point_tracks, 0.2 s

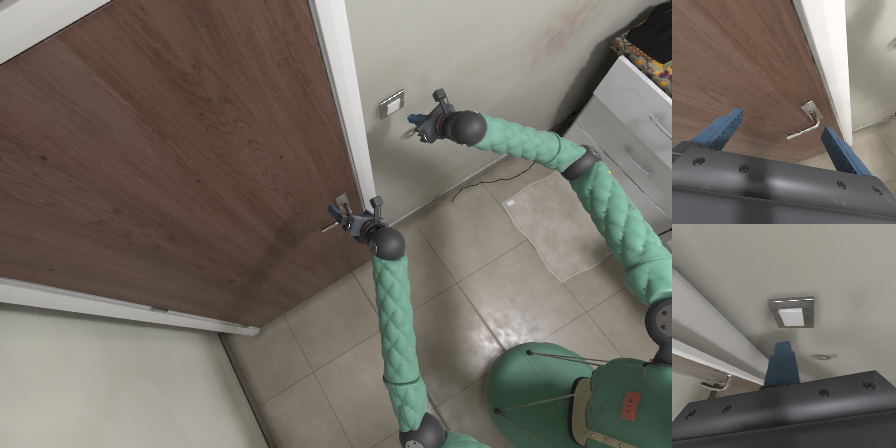R 222 -304 1183, -51 -32 80, 68 -71 15, 0. L 40 -35 1168, -41 -42 81, 86 11 49, 110. Camera 2345, -15 -30 -94
0: (441.8, 123.1, 1.087)
1: (409.6, 120.2, 1.181)
2: (414.2, 115.5, 1.184)
10: (369.2, 228.6, 1.070)
11: (367.8, 213.3, 1.200)
12: (329.3, 207.9, 1.136)

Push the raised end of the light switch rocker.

0: (429.1, 123.0, 1.113)
1: (401.4, 119.4, 1.212)
2: (406.2, 115.1, 1.214)
10: (369.1, 228.7, 1.070)
11: (367.7, 213.5, 1.200)
12: (329.2, 208.0, 1.136)
